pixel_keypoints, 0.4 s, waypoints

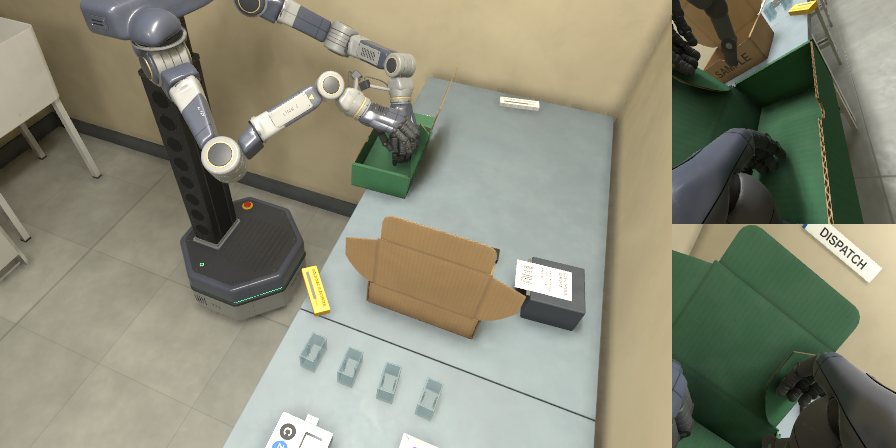R 167 -202 1200, 39 68 62, 87 -5 -48, 44, tips 15 17 124, 22 74 125, 4 77 125, -12 77 122, -28 79 109. L 172 -218 1385, 1 66 75, -7 -75 66, 72, tips 15 -4 124, 21 -96 125, 4 -88 124, -12 -90 122, -28 -91 109. Base. Camera 1783, 0 -67 -74

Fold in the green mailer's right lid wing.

R557325520563387513588379504t499499500i500503501m500500500r500500500l500500500 L561350510554378512558414512t500500500i500504500m498484503r500501500l500500500 B500500500
